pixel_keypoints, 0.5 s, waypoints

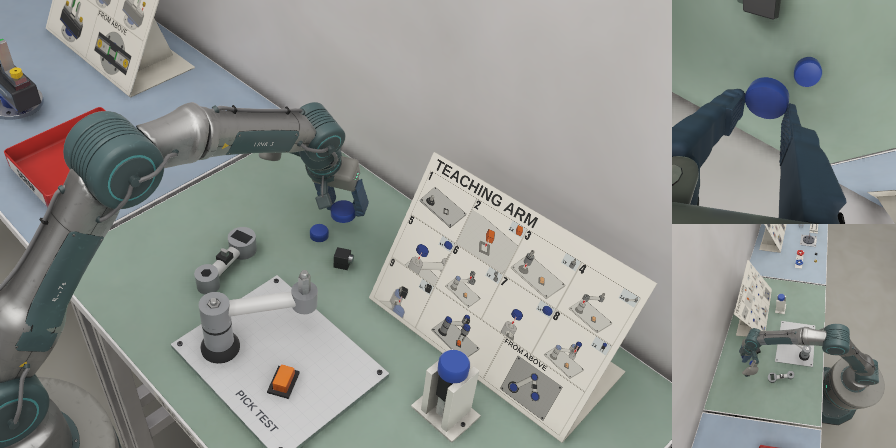R -5 -45 1559, 11 45 89, -94 -24 24, 48. Base. Camera 1134, 0 -71 -70

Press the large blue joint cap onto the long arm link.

R420455396451522394428500403 B500500500
